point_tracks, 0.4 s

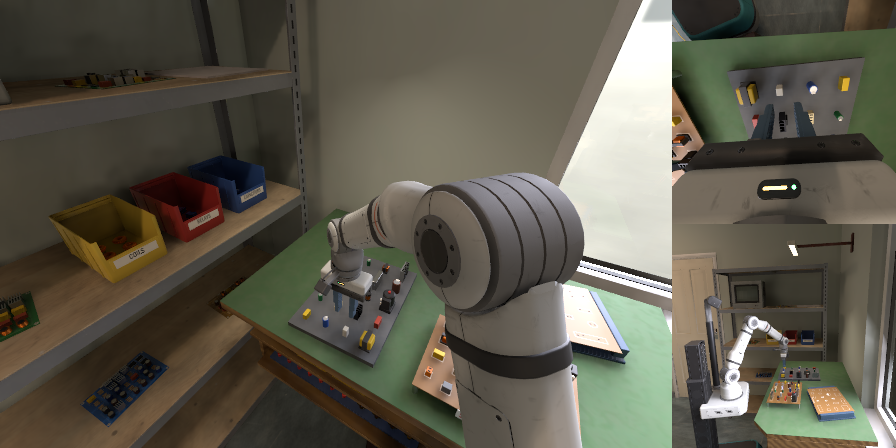R 23 209 713, 0 84 54, -87 -27 42, 28. Base. Camera 659, 0 -84 -54
0: (345.3, 271.3, 0.648)
1: (353.1, 311.7, 0.703)
2: (335.9, 304.1, 0.723)
base: (0.000, 0.000, 0.000)

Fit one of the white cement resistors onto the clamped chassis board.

0: (345.7, 285.9, 0.657)
1: (353.4, 324.7, 0.712)
2: (336.4, 316.8, 0.732)
